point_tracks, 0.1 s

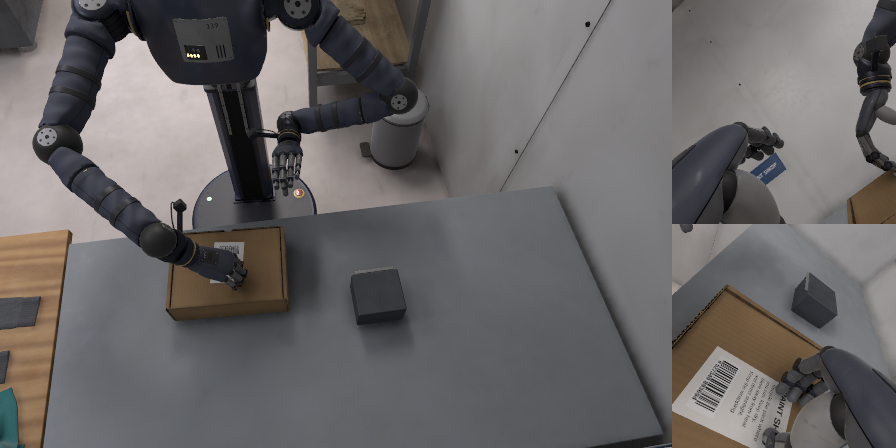R -269 120 1185, -2 49 87, 100 4 1, 36, tips 15 21 124, 21 72 126, 3 72 125, -13 73 122, -28 74 109. L -134 -89 1220, 6 100 -8, 3 8 100, 96, tips 15 12 123, 21 -105 124, 4 -107 125, -12 -107 122, -28 -104 102. Base. Camera 1196, 3 -49 -87
0: (215.6, 250.5, 1.081)
1: (213.5, 271.8, 1.185)
2: (236.4, 272.6, 1.185)
3: (0.015, 0.021, 0.124)
4: (0.021, 0.072, 0.126)
5: (0.003, 0.072, 0.125)
6: (-0.013, 0.073, 0.122)
7: (-0.028, 0.074, 0.109)
10: (279.4, 140.9, 1.230)
11: (284.6, 191.0, 1.278)
12: (278.3, 184.1, 1.163)
13: (0.015, 0.012, 0.123)
14: (0.021, -0.105, 0.124)
15: (0.004, -0.107, 0.125)
16: (-0.012, -0.107, 0.122)
17: (-0.028, -0.104, 0.102)
base: (0.000, 0.000, 0.000)

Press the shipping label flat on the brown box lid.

0: (215.0, 250.3, 1.079)
1: (215.7, 271.6, 1.183)
2: (232.1, 272.3, 1.184)
3: (0.015, 0.029, 0.124)
4: (0.021, 0.066, 0.125)
5: (0.004, 0.064, 0.125)
6: (-0.013, 0.064, 0.122)
7: (-0.028, 0.066, 0.109)
10: (279.4, 141.2, 1.230)
11: (284.6, 191.3, 1.278)
12: (278.3, 184.4, 1.162)
15: (0.004, -0.106, 0.125)
17: (-0.028, -0.103, 0.103)
